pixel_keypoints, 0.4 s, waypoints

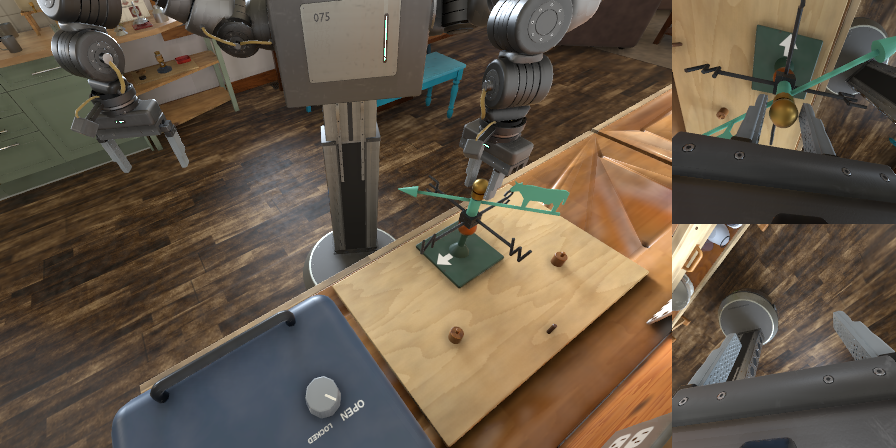R -371 -125 660, 7 67 74, -100 9 2, 110. L 287 -74 642, 7 67 74, -51 -61 61, 39. Camera 679, -7 -67 -74

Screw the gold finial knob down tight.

R286325500 L660364500633434494651452507
